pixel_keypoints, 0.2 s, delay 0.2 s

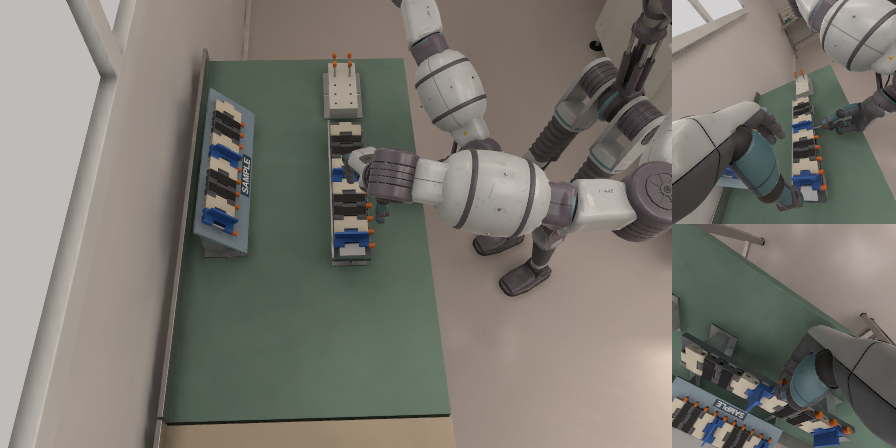R 125 -111 1484, -100 3 3, 4 52 85, 0, tips 22 45 153, 24 71 155, 9 56 79. L 69 -62 1230, -1 53 85, 39 78 -48, 94, tips 21 0 153, 30 -115 155, 6 -115 155. Base. Camera 1282, 1 -53 -85

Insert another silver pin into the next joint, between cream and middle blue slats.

R584431499538430499538437499t500501500i500499499m500499501 L535403500544488499519423501t500500500m500499500 B500500500
